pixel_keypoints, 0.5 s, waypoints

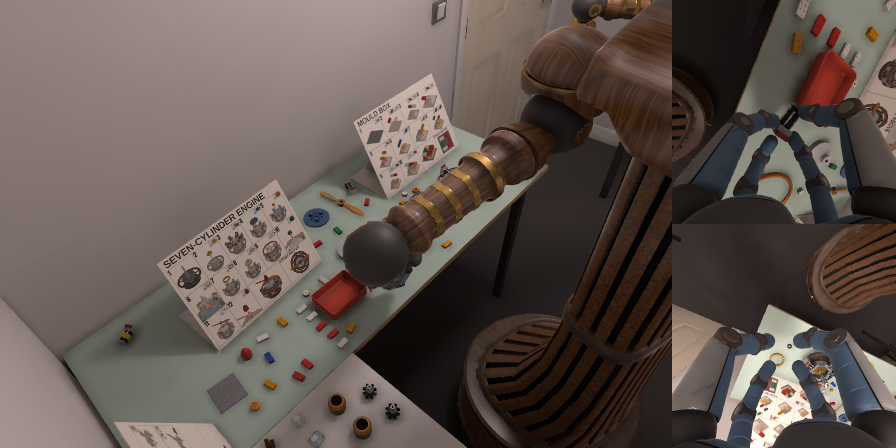R 721 -404 1546, 9 71 70, -90 36 -26, 43, tips 0 -32 179, 32 0 179, 0 31 179, -32 0 179. L 131 149 1378, -29 67 69, -85 16 -51, 50, tips 0 42 179, 22 -1 181, 0 -27 179, -19 0 180. Base. Camera 1965, -9 -71 -70

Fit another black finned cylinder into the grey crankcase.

R734256501732305500718312501t500499500i500500500m500500500r500500500 L585483546557523550581521545t500500500i491500496m500500500r509500496 B500500500
